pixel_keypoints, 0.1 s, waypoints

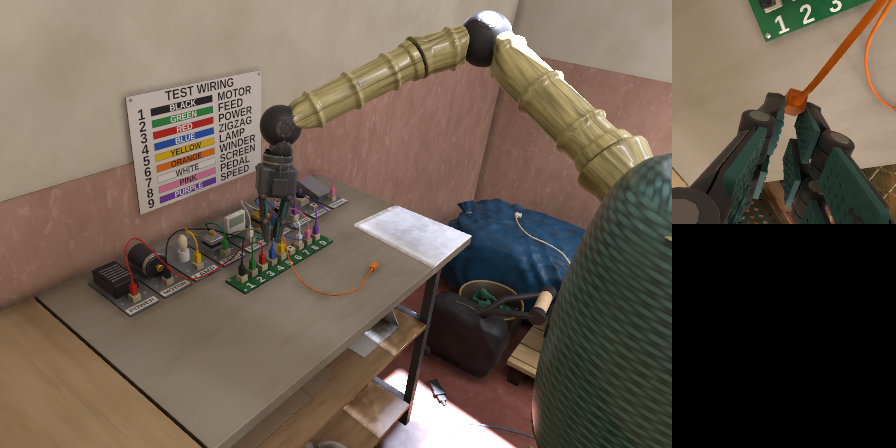R -141 17 1157, -12 95 27, 96 4 28, 12. Base. Camera 773, 7 -87 -50

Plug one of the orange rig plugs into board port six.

R447425512437501523445501522 B500500500
